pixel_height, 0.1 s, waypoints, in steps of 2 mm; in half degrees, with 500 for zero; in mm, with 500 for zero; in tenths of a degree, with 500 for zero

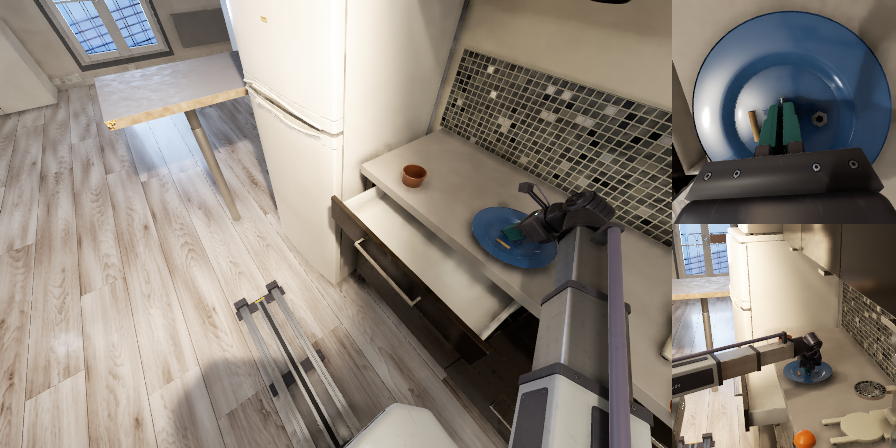R 500 570 454, -26 89 37, 82 0 58, 4. Base. Camera 1491, 0 76 65, 100 0 0

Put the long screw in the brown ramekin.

R513229465500500500496 B500500500
